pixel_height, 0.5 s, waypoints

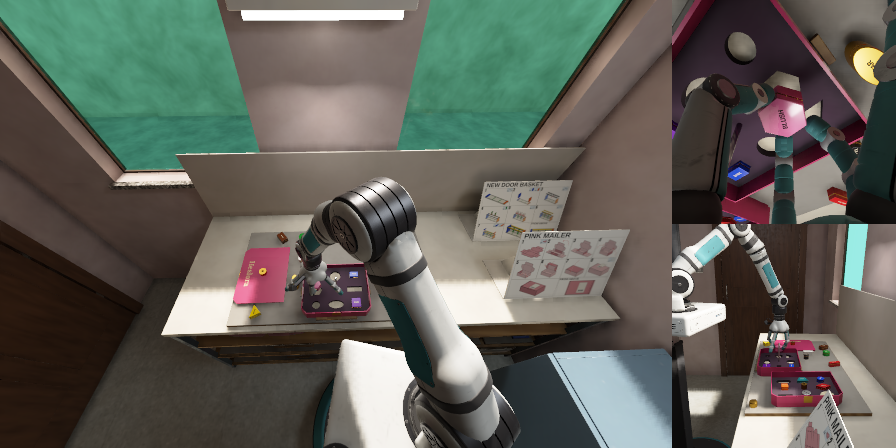R -81 827 405, 0 100 0, 7 0 100, 39, tips 0 -27 147, 104 -34 137, 17 23 147, -16 22 147, -104 -34 137. Base. Camera 921, 0 76 66, 100 0 0

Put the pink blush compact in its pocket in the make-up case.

R315285067500500500485t500504499i500500500m498497499r502497499l500500499 B500500500
